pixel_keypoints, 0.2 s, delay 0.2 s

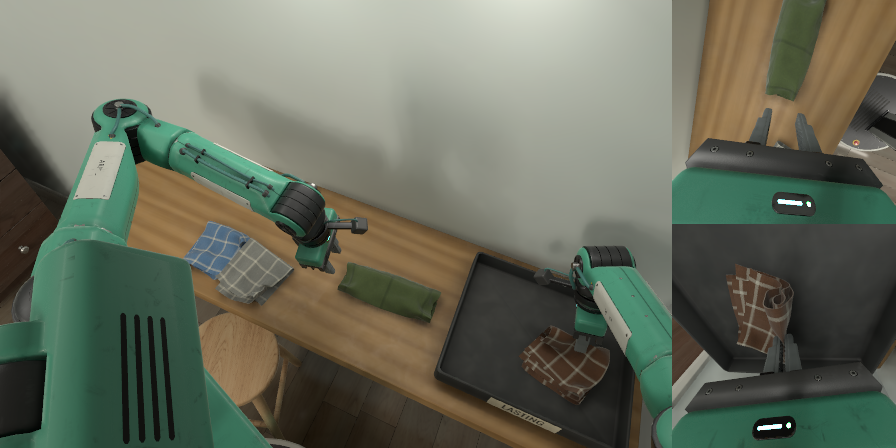R 483 236 907, 14 79 60, 43 -59 68, 5. L -8 72 945, 26 46 85, -28 88 -40, 35. Base. Camera 927, 0 -60 -80

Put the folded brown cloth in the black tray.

R768597530756663534757651528 L478512500 B500500500
